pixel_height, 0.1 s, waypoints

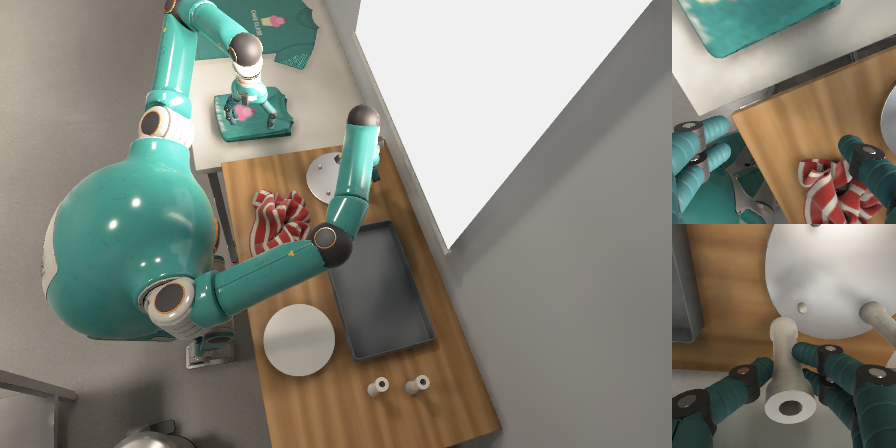R 193 926 676, 23 97 11, -41 -1 91, 13, tips 0 -15 145, 12 14 146, -12 16 147. L -134 890 794, -1 100 0, 98 1 -18, 83, tips 0 51 146, 12 -49 147, -12 -50 147. Base. Camera 1059, 10 87 48, 99 -11 0

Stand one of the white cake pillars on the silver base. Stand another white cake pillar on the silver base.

R367170130500501499487t500505498i500497499m500494498 L251120169500500500501t500500500i500500500m500500500 B500500500
